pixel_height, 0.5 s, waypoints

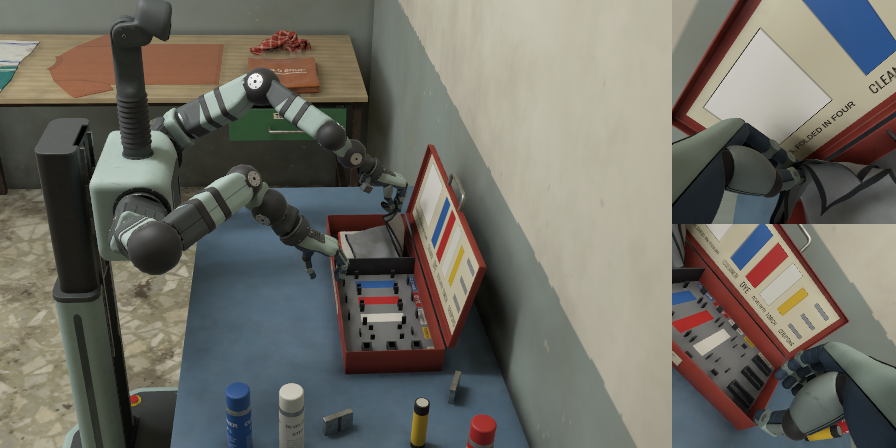R 3 922 1333, 9 100 2, 99 -9 9, 36, tips 13 15 104, 18 63 106, 3 64 105, -11 64 102. L 182 989 1727, 16 99 3, -94 16 -30, 0, tips 13 -32 105, 18 -41 105, 2 -39 105, -11 -38 102. Base. Camera 1132, 1 52 86, 100 -3 0

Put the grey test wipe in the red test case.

R324272210500500500501t500499500i500499499m500500500r500500500 L357224109508526458500t502474488i498514494m502507496r500500500 B500500500
